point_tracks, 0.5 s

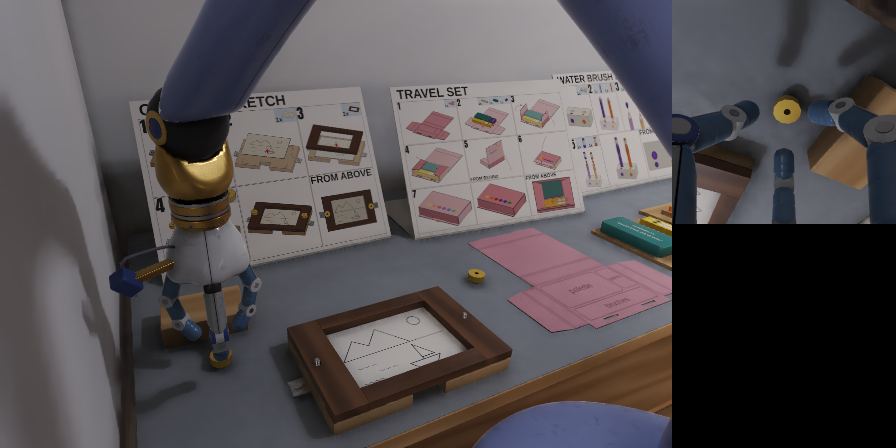R -141 129 523, -1 90 44, -33 -41 85, 44, tips 0 -30 146, 26 15 146, -26 15 147. Base. Camera 396, 1 -90 -43
0: (204.7, 242.8, 0.471)
1: (219.8, 349.0, 0.496)
2: (214.1, 315.4, 0.550)
3: (0.000, -0.030, 0.146)
4: (0.026, 0.015, 0.146)
5: (-0.026, 0.015, 0.147)
base: (0.000, 0.000, 0.000)

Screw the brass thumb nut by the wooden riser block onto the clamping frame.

0: (207.7, 263.4, 0.486)
1: (222.2, 365.4, 0.511)
2: (216.4, 331.2, 0.565)
5: (-0.026, 0.015, 0.146)
